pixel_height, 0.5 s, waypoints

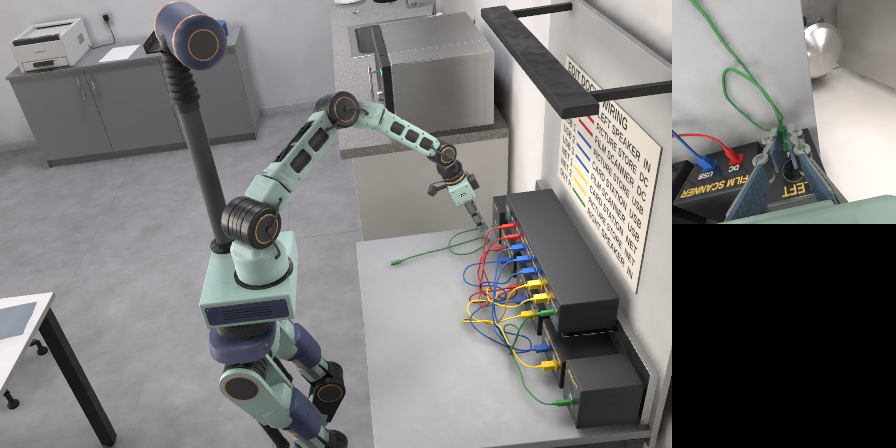R 291 1103 1563, 38 92 0, -1 0 100, 11. Base. Camera 1160, -8 55 83, 99 13 0

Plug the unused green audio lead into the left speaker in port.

R485223052501499501489 B500500500
